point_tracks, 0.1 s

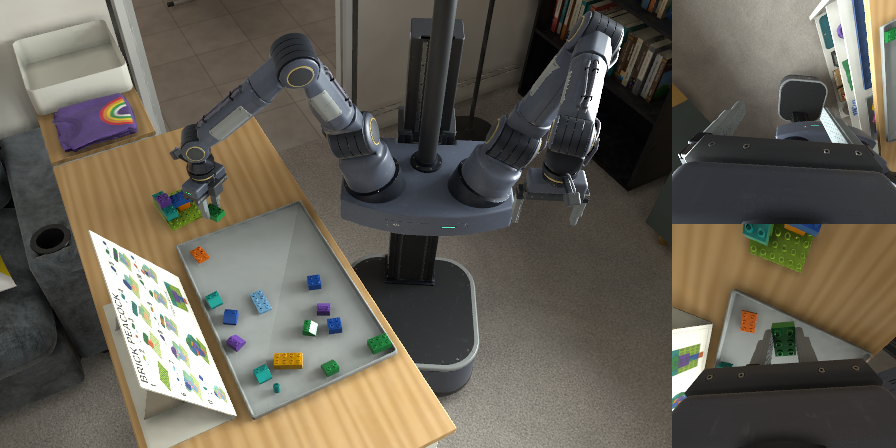R -321 -39 1698, 1 66 75, 54 -63 55, 30. L 438 -14 1394, 1 66 75, -100 -5 6, 110. Base. Camera 1348, -1 -66 -75
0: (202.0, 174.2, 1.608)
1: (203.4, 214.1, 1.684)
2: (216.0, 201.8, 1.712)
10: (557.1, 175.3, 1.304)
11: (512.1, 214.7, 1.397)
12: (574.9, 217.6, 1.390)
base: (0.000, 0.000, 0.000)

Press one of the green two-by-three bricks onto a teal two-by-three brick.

0: (182.1, 168.2, 1.624)
1: (187.8, 204.1, 1.709)
2: (193.9, 199.8, 1.718)
10: (557.1, 175.2, 1.304)
11: (512.2, 214.6, 1.398)
12: (574.9, 217.5, 1.390)
base: (0.000, 0.000, 0.001)
